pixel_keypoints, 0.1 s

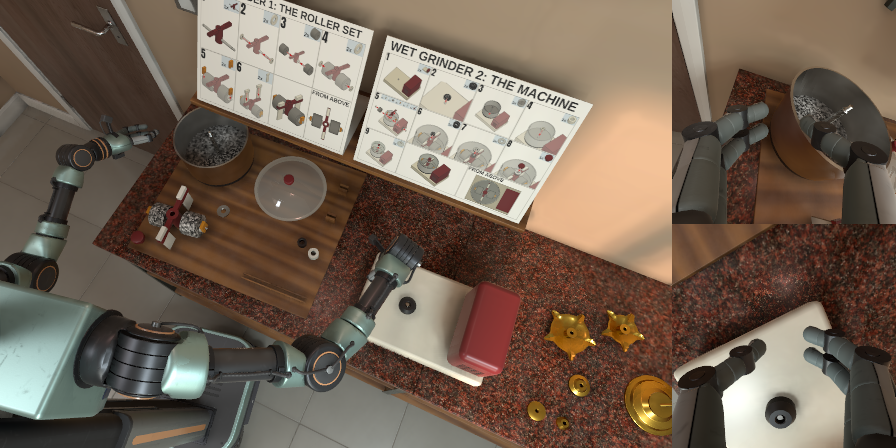R 127 120 1219, -13 23 96, 72 -65 25, 36, tips 0 -26 145, 12 26 146, -12 27 146. L -569 -280 1305, 51 -45 74, 86 21 -46, 30, tips 0 24 145, 12 -23 147, -12 -23 147. Base. Camera 1300, 0 -38 -92

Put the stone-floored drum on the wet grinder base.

R543535512525549513537534510t500504500i500497500m500497501 L294369516334359517321353518t500501500i500499500m500499500 B500500500
